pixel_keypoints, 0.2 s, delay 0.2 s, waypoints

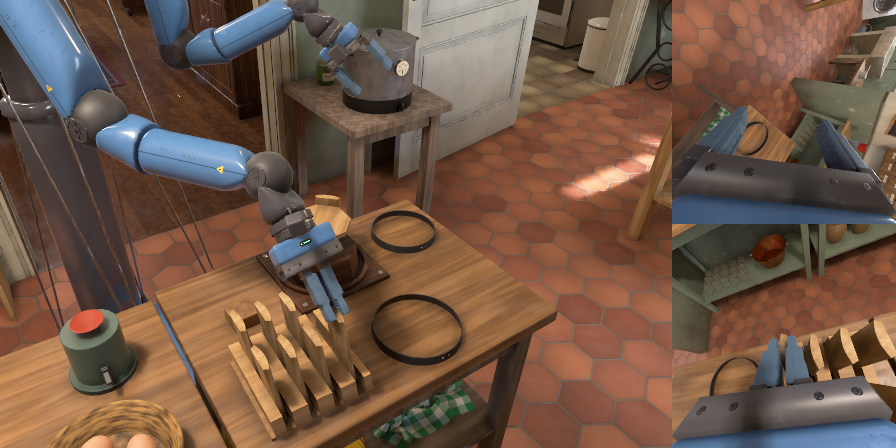R -2 127 812, 45 89 -7, -86 41 -32, 12. L 82 -346 1291, 71 63 33, 66 -42 -62, 94. Base. Camera 743, -1 -82 -58

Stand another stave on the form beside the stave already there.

R480477512522578510511587515 L498223500551257500517300500 B500500500
